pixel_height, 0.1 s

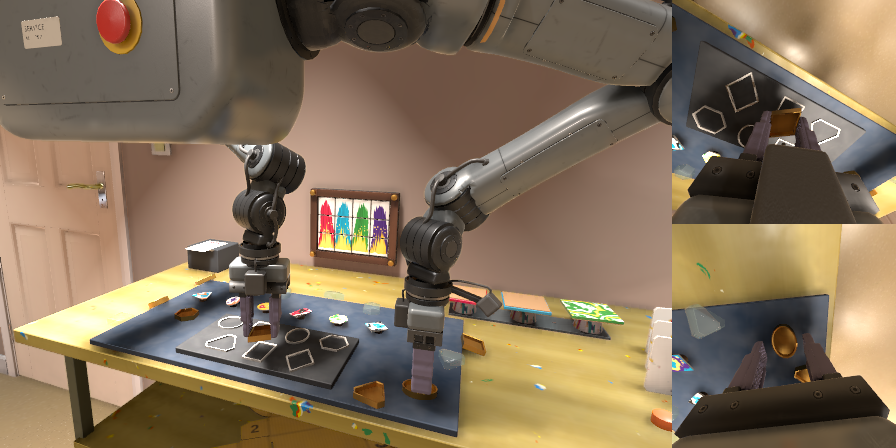R 141 340 532, 0 100 0, -25 0 -97, 51. L -125 311 615, 0 100 0, -100 0 2, 36. Base. Camera 387, 0 20 98, 100 -2 0

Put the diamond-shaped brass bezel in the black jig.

R421372046500500500500 L284334067500483500494 B500500500
